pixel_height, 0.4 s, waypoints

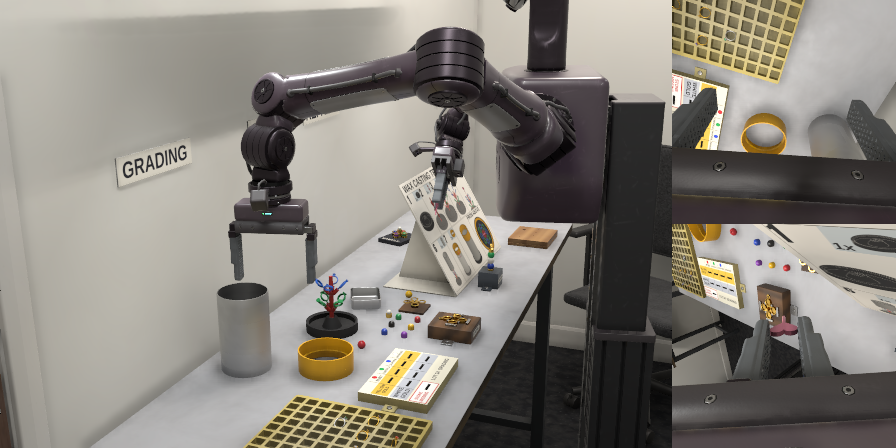R 233 466 1839, -25 74 -63, 24 67 70, 22. L -109 423 1217, 0 100 0, -98 0 20, 110. Base. Camera 696, -1 27 96, 100 2 0

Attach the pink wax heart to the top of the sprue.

R404207251513483470499 L273273273 B500500500
